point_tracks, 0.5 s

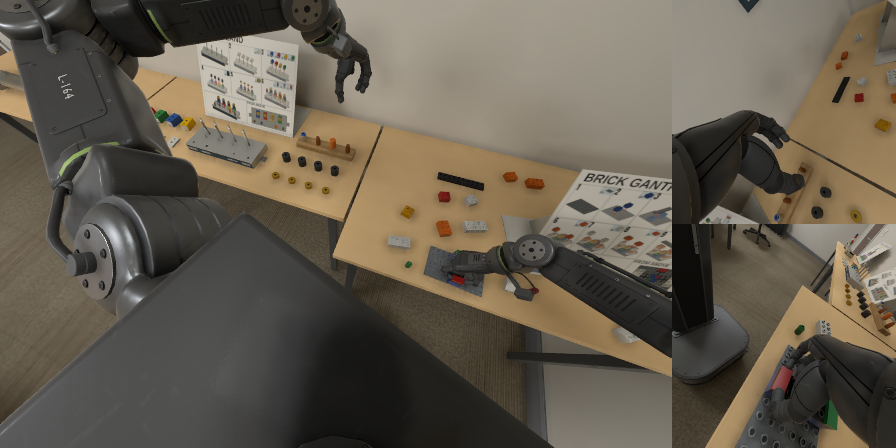R 327 152 604, 8 65 76, -90 -29 34, 16, tips 14 19 91, 14 58 91, 6 37 56, -9 35 49, -18 35 45. L 33 -287 488, 0 48 88, -74 59 -32, 45, tips 12 -10 104, 20 -68 105, 5 -68 105, -8 -34 55, -18 -33 50. Base. Camera 1417, 0 -48 -88
0: (473.7, 255.4, 0.513)
1: (463.5, 281.7, 0.598)
2: (449.0, 276.7, 0.610)
3: (0.014, 0.019, 0.091)
4: (0.014, 0.058, 0.091)
5: (0.006, 0.037, 0.056)
6: (-0.009, 0.035, 0.049)
7: (-0.018, 0.035, 0.045)
10: (354.2, 21.0, 0.383)
11: (339.4, 97.1, 0.478)
12: (360.7, 85.2, 0.498)
13: (0.012, -0.010, 0.104)
14: (0.020, -0.068, 0.105)
15: (0.005, -0.068, 0.105)
16: (-0.008, -0.034, 0.055)
17: (-0.018, -0.033, 0.050)
base: (0.000, 0.000, 0.000)

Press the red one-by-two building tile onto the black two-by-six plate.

0: (473.0, 256.1, 0.515)
1: (459.9, 281.2, 0.602)
2: (451.5, 278.3, 0.609)
3: (0.014, 0.025, 0.089)
4: (0.015, 0.052, 0.089)
5: (0.006, 0.037, 0.053)
6: (-0.009, 0.036, 0.047)
7: (-0.018, 0.035, 0.044)
10: (354.4, 21.0, 0.383)
11: (339.4, 97.1, 0.478)
12: (360.8, 85.2, 0.499)
13: (0.012, -0.011, 0.104)
17: (-0.017, -0.033, 0.050)
